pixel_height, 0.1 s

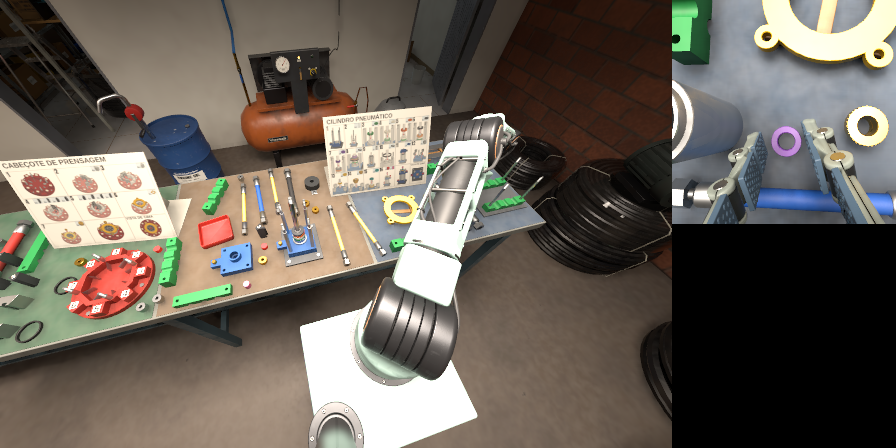R 412 663 551, -32 93 -19, -50 0 87, 37. Base. Camera 702, 0 82 58, 100 0 0

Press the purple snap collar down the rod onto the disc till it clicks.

R441207029500500500501 B500500500
